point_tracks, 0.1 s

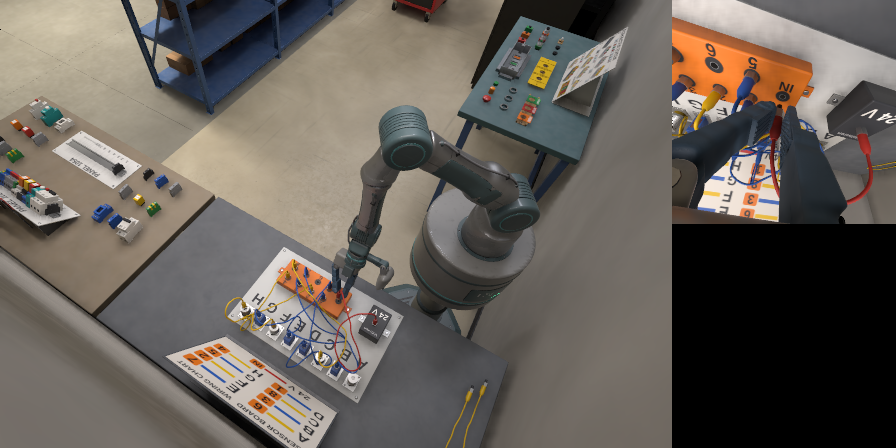R 21 227 1251, -27 83 49, 86 44 -27, 12. Base. Camera 1254, 5 -55 -84
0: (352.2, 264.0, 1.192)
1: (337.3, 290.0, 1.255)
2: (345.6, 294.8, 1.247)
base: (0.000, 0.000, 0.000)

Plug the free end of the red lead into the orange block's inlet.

0: (352.0, 263.9, 1.193)
1: (338.9, 291.0, 1.255)
2: (344.1, 293.9, 1.249)
